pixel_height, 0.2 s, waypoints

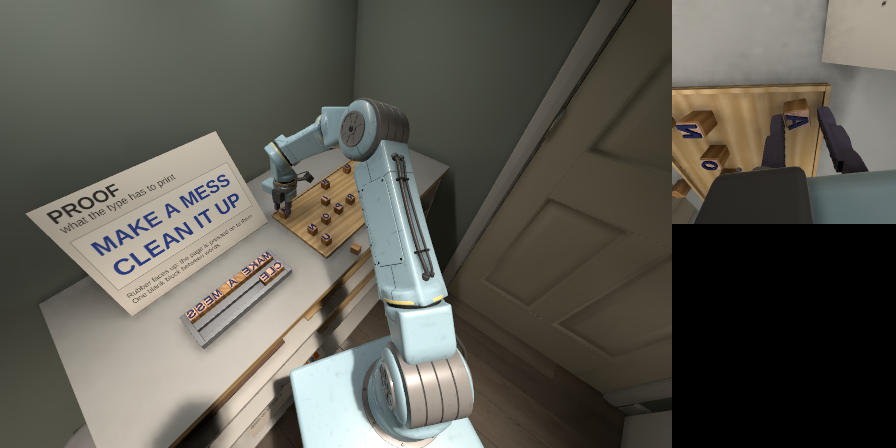R -155 604 586, -7 99 -13, -85 1 52, 34. Head -18 49. Camera 646, 0 75 66, 100 0 0

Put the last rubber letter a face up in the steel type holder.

R286210038500500500500
